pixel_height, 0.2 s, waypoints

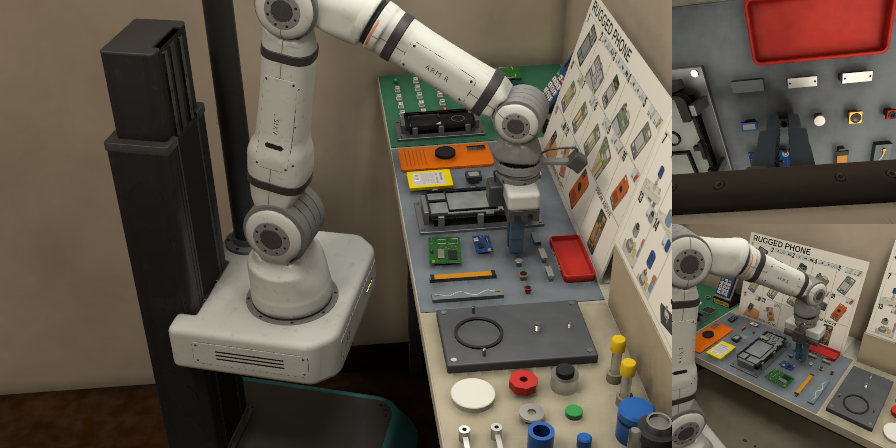R 226 909 1318, 0 100 0, 4 0 -100, 8. Camera 930, -3 55 84, 100 6 0

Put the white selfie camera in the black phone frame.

R514240022500500500499
